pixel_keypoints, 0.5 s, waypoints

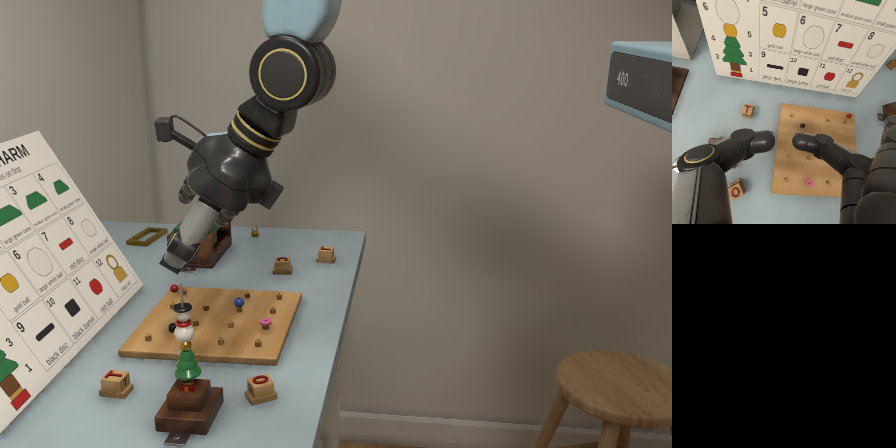R -201 36 861, -56 75 37, 5 -41 91, 20, tips 0 -23 157, 30 125 157, 0 20 160, -30 124 157. Base. Camera 1261, 0 -95 -31

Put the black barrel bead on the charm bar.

R365528598330636608341610606t500500500i500499500m500500500r500500500 B500500500
